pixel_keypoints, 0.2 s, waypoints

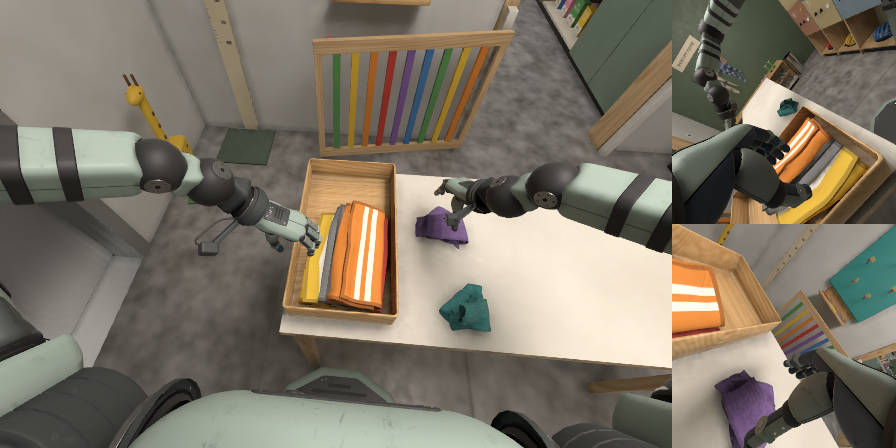R 257 -35 698, -1 51 86, -18 -85 50, 81, tips 13 -11 103, 18 89 104, 3 89 106, -11 90 102. L -77 47 571, 7 52 85, -99 -6 12, 46, tips 13 -10 105, 17 -69 105, 3 -69 105, -10 -69 102. Base. Head 5 58. Camera 686, 0 -53 -85

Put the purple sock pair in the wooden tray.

R638437526624511522613458522t500501501i500500500m500500500r500500500 L444484499440534500476537499t500500500i500500500m500500500r500500500 B500500500
